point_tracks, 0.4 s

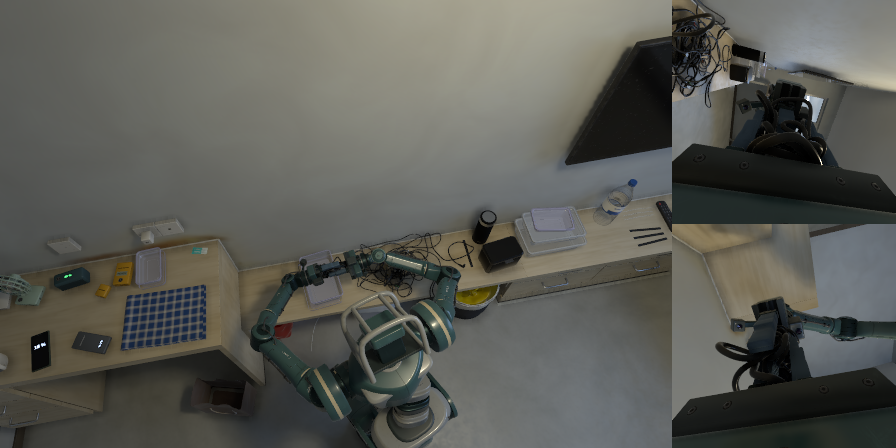R -21 199 1854, -95 32 -3, 29 82 -50, 15. L 6 180 1863, 95 -32 2, -14 -48 -86, 54. Base. Camera 1998, -7 -50 -86
0: (357.2, 261.7, 1.858)
1: (328.6, 267.3, 1.863)
2: (331.1, 274.7, 1.846)
10: (309.1, 275.5, 1.860)
11: (335.1, 262.6, 1.831)
12: (337.6, 269.7, 1.894)
base: (0.000, 0.000, 0.000)

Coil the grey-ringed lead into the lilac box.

0: (356.6, 261.6, 1.860)
1: (327.6, 265.5, 1.870)
2: (330.9, 276.0, 1.845)
10: (310.3, 275.6, 1.858)
11: (336.6, 263.4, 1.831)
12: (338.8, 269.6, 1.887)
